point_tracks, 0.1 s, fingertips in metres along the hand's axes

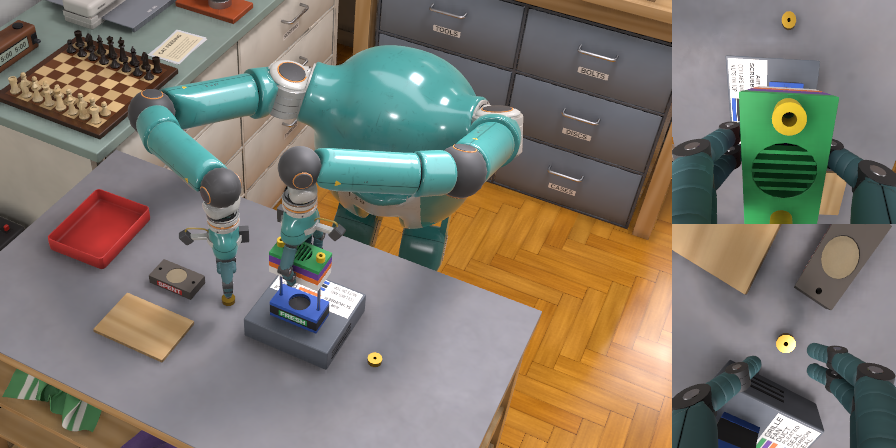R -212 107 1772, -3 73 68, -14 -68 72, 46, tips 0 -32 145, 12 31 146, -12 31 146. L -66 79 1651, -3 73 68, -45 60 -66, 48, tips 0 33 145, 12 -32 147, -12 -32 146. Base. Camera 1366, 3 -73 -68
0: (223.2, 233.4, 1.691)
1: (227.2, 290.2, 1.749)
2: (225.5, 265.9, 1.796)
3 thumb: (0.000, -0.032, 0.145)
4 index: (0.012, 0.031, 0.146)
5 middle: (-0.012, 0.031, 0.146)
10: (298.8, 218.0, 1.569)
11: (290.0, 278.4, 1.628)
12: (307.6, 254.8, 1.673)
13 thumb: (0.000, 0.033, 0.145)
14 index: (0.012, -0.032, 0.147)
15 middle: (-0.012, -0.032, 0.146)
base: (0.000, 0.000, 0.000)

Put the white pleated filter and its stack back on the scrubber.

0: (223.2, 233.4, 1.691)
1: (227.1, 290.1, 1.749)
2: (225.5, 265.9, 1.796)
10: (298.8, 220.3, 1.573)
11: (291.9, 277.8, 1.637)
12: (305.8, 259.4, 1.672)
13 thumb: (0.000, 0.009, 0.139)
14 index: (0.012, -0.014, 0.142)
15 middle: (-0.012, -0.012, 0.140)
